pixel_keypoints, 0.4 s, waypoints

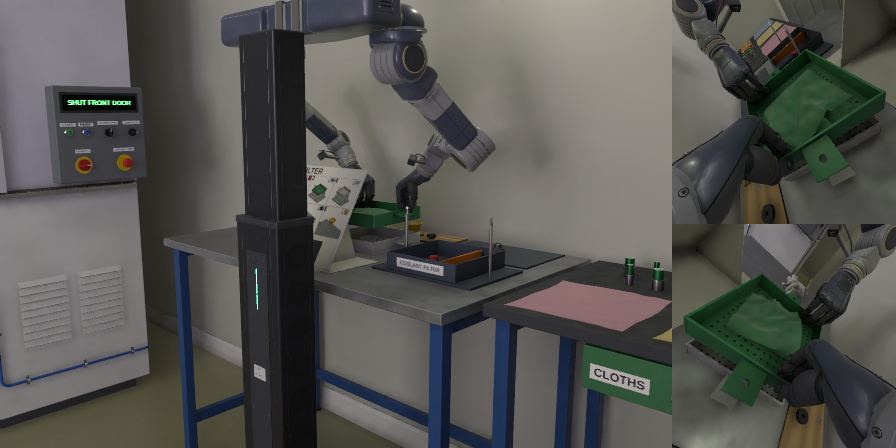R 224 -39 1929, 2 99 17, -70 -11 71, 0, tips 15 40 124, 22 53 125, 1 53 125, -13 53 122, -28 52 110. L 77 -63 2081, 1 98 17, -69 -12 72, 0, tips 16 -39 124, 21 -51 125, 5 -52 124, -13 -52 121, -28 -51 109. Base. Camera 1270, -1 -99 -17

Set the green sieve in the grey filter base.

R575407491578466491573465491t506542474i497480489m504487493r502493497l501496498 L525403492522455493529457490t506458474i497523488m500510494r501505498l501504499 B500500500
